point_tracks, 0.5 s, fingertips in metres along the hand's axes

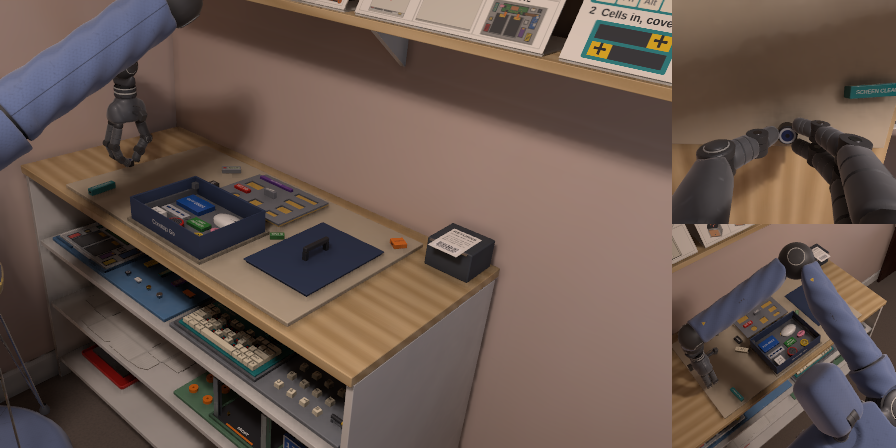R -588 -193 1826, -8 88 46, -68 29 -67, 16, tips 0 -18 177, 15 20 178, -15 21 178. Base. Camera 782, 7 -88 -47
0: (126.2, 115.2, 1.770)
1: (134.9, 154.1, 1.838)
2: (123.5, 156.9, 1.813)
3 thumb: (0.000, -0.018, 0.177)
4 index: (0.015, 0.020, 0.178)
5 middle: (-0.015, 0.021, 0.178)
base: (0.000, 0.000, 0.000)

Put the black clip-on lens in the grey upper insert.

0: (159.0, 115.5, 1.724)
1: (165.0, 156.3, 1.785)
2: (157.2, 157.2, 1.775)
3 thumb: (0.000, -0.007, 0.172)
4 index: (0.015, 0.013, 0.175)
5 middle: (-0.015, 0.012, 0.176)
